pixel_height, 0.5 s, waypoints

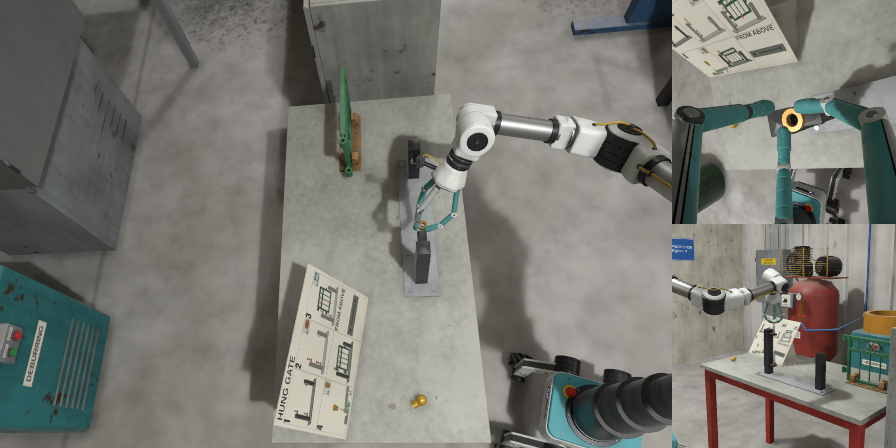R 71 1229 553, -43 82 -39, 61 58 55, 24, tips 0 -18 199, 16 9 199, -17 10 200. Base. Camera 1554, -11 90 42, 99 13 0

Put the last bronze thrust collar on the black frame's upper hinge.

R420225316500500500486t500500500i491499498m510498497 B500500500
